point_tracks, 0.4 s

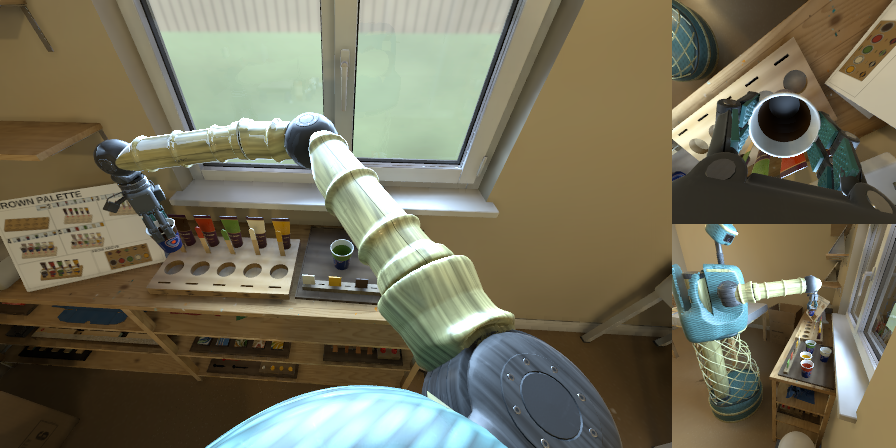R -526 13 775, 1 75 66, -60 -53 60, 71. Base. Head -37 42. Camera 743, 0 -74 -67
0: (140.4, 194.6, 0.695)
1: (163.8, 235.6, 0.747)
2: (157.9, 219.5, 0.802)
base: (0.000, 0.000, 0.000)
head: (-0.639, 0.732)

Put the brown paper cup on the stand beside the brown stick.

0: (140.5, 216.8, 0.741)
1: (162.4, 253.9, 0.794)
2: (156.8, 237.3, 0.848)
